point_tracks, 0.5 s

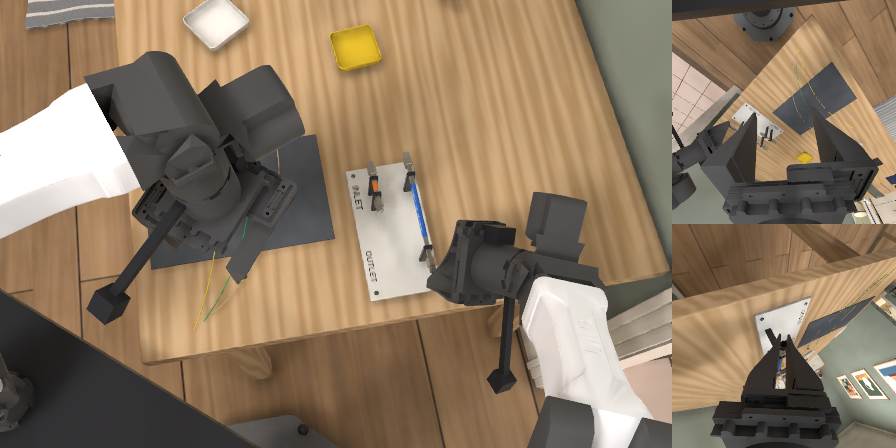R 132 79 873, -51 -15 85, -85 -3 -52, 8. L -134 36 688, 4 31 95, -88 -45 18, 75. Camera 912, -1 -33 -94
0: (501.6, 306.9, 0.771)
1: (443.6, 283.2, 0.880)
2: (426.9, 283.7, 0.866)
10: (174.5, 221.9, 0.574)
11: (167.6, 236.9, 0.696)
12: (244.8, 279.0, 0.679)

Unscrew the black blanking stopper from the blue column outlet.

0: (437.4, 316.6, 0.757)
1: (444.1, 281.6, 0.871)
2: (426.7, 285.6, 0.875)
10: (174.6, 221.8, 0.574)
11: (167.6, 236.8, 0.697)
12: (244.9, 278.9, 0.679)
